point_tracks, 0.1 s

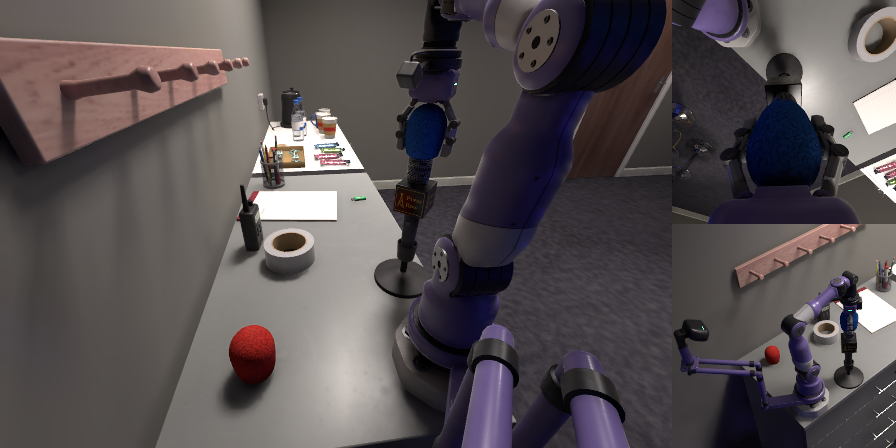R 148 -129 477, 0 86 52, -83 -29 48, 64. Camera 430, 0 -86 -52
0: (434.9, 65.8, 0.415)
1: (447.3, 150.9, 0.457)
2: (398.9, 143.0, 0.497)

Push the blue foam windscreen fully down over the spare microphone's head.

0: (433.5, 75.2, 0.421)
1: (446.6, 158.4, 0.463)
2: (397.5, 149.8, 0.505)
